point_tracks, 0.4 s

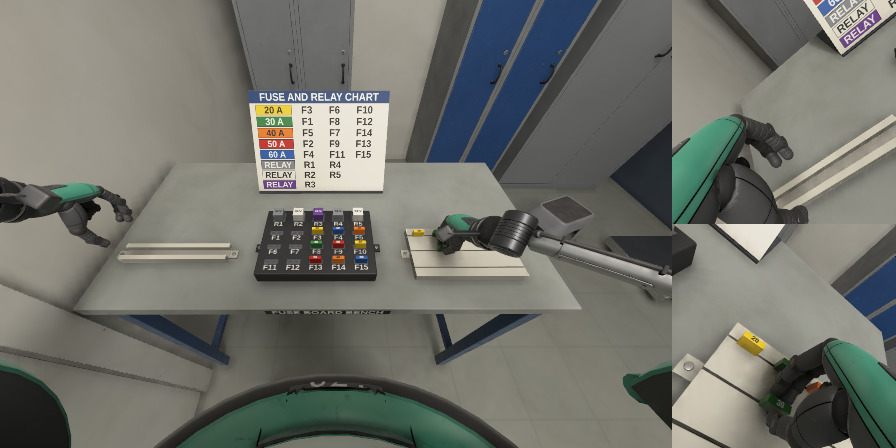R 286 58 617, 0 63 78, 1 -78 63, 12, tips 15 34 124, 24 60 125, 6 60 125, -10 40 66, -22 40 59. L -447 9 474, 0 64 77, -1 77 -64, 47, tips 15 -15 124, 24 -78 126, 7 -78 125, -10 -40 66, -22 -39 60. Base. Head 0 49. Camera 555, 0 -64 -77
0: (463.7, 215.0, 0.524)
1: (446.2, 250.3, 0.607)
2: (442.8, 240.2, 0.627)
3: (0.015, 0.034, 0.124)
4: (0.024, 0.060, 0.125)
5: (0.006, 0.060, 0.125)
6: (-0.010, 0.040, 0.066)
7: (-0.022, 0.040, 0.059)
10: (58.2, 181.0, 0.382)
11: (101.2, 241.1, 0.453)
12: (121.7, 214.8, 0.496)
13: (0.015, -0.015, 0.124)
14: (0.024, -0.078, 0.126)
15: (0.007, -0.078, 0.125)
16: (-0.010, -0.040, 0.066)
17: (-0.022, -0.039, 0.060)
base: (0.000, 0.000, 0.000)
head: (0.001, 0.852)

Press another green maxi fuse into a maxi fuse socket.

0: (464.0, 214.0, 0.522)
1: (445.8, 247.7, 0.609)
2: (443.7, 241.3, 0.622)
3: (0.015, 0.038, 0.124)
4: (0.023, 0.056, 0.125)
5: (0.006, 0.055, 0.125)
10: (58.0, 180.9, 0.382)
11: (101.1, 241.1, 0.453)
12: (121.6, 214.7, 0.496)
14: (0.024, -0.077, 0.126)
16: (-0.010, -0.040, 0.065)
17: (-0.021, -0.039, 0.059)
